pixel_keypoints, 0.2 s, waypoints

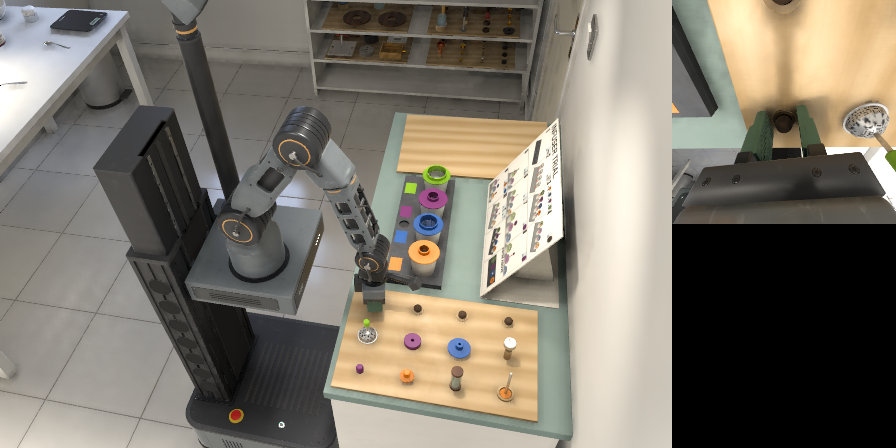R 98 194 1506, 7 68 73, -5 73 -68, 32. Base. Camera 1268, -8 -68 -73

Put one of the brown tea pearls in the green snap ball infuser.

R536569500538603497538622503 B500500500
